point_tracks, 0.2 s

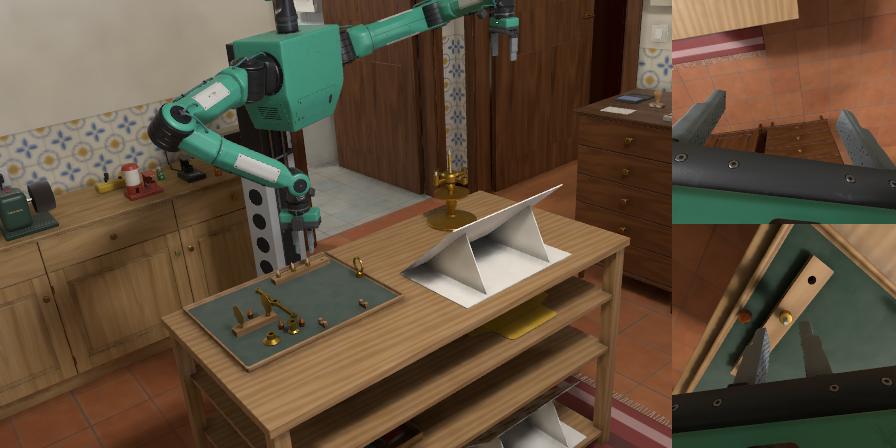R -89 72 1931, 11 91 40, 98 -4 -20, 30. L 561 -566 2205, 10 91 40, -28 -36 89, 110. Base. Camera 902, -10 -91 -40
0: (299.0, 209.8, 1.883)
1: (296.4, 247.7, 1.936)
2: (312.8, 247.2, 1.926)
10: (503.1, 16.4, 2.157)
11: (493.4, 51.1, 2.263)
12: (513.0, 56.3, 2.147)
base: (0.000, 0.000, 0.000)

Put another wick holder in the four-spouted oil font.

0: (300.0, 216.7, 1.892)
1: (296.9, 254.2, 1.944)
2: (313.2, 254.0, 1.934)
10: (503.0, 16.4, 2.157)
11: (493.3, 51.0, 2.263)
12: (512.9, 56.3, 2.147)
